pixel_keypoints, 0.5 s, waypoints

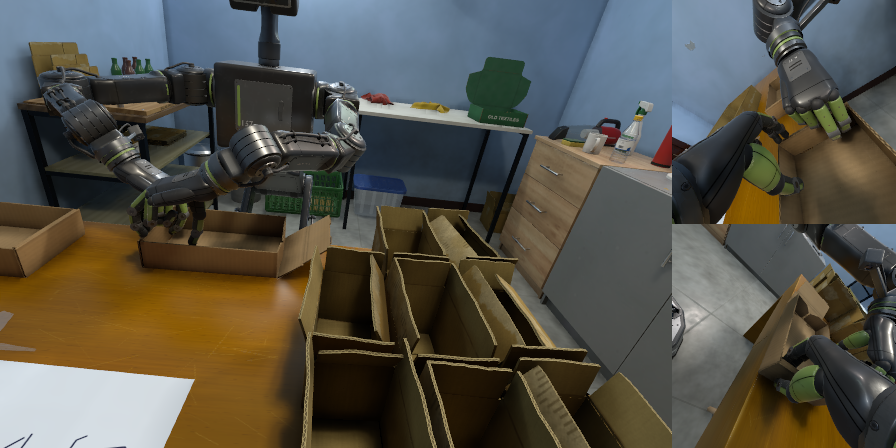R -340 4 691, -5 93 36, 100 6 -1, 5, tips 15 40 124, 23 59 125, 6 60 126, -10 43 56, -22 41 51. L -295 15 599, -36 84 39, 92 27 27, 64, tips 15 -4 125, 24 -83 126, 6 -82 126, -10 -40 66, -21 -39 59. Base. Camera 384, 11 -88 -46

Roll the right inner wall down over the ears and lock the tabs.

R325414512327502502336503502t502511496i500497499m499491496r500500500l500500501 L342418494359521498305503496t500500500i500495500m501496500r500500499l500500499 B500500500
